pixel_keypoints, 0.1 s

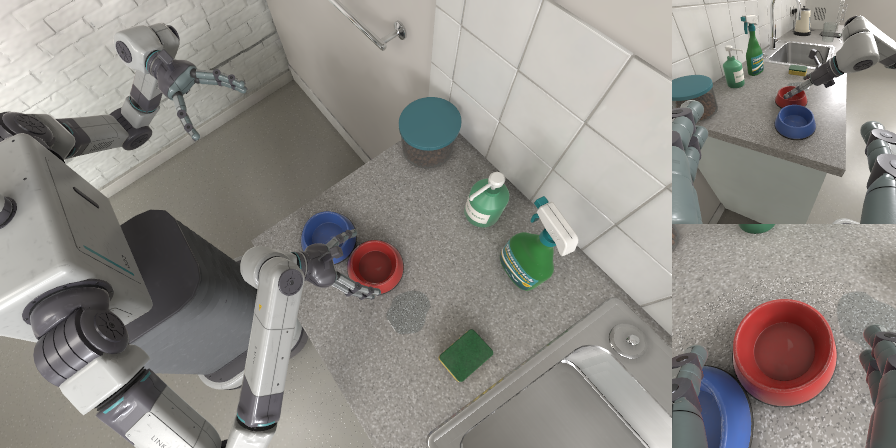R 56 87 848, 80 2 59, 28 87 -40, 126, tips 0 -75 146, 12 74 147, -12 74 147. L -259 -250 825, 78 61 -9, -62 77 -17, 126, tips 0 75 145, 12 -74 147, -12 -74 147. Camera 891, -17 -37 -91

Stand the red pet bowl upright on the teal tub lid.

R489561531521515527542603529 L340280500358364500403292500
